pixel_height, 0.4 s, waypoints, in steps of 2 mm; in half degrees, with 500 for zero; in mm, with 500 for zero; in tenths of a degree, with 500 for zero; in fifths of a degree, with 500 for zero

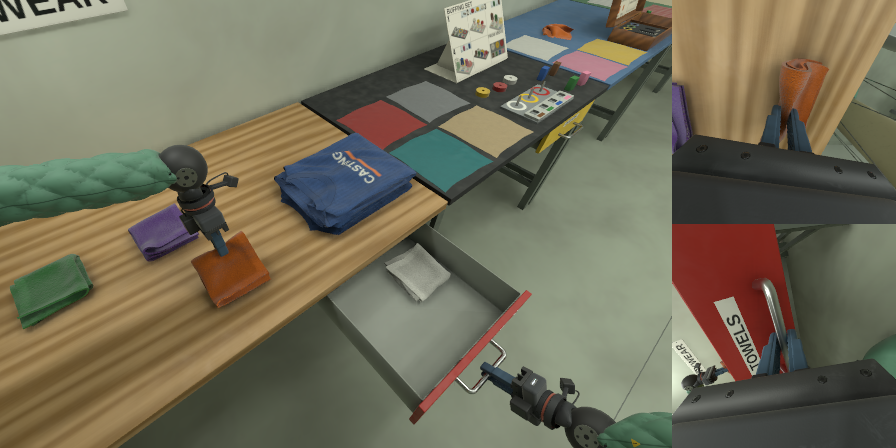R 355 807 254, -57 47 68, 30 88 -36, 12. L -263 596 456, 12 98 -15, 63 -19 -76, 11. Base. Head 0 48. Camera 1493, 0 75 66, 100 0 0

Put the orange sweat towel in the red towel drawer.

R487370342499500500489 L230230488517527511496
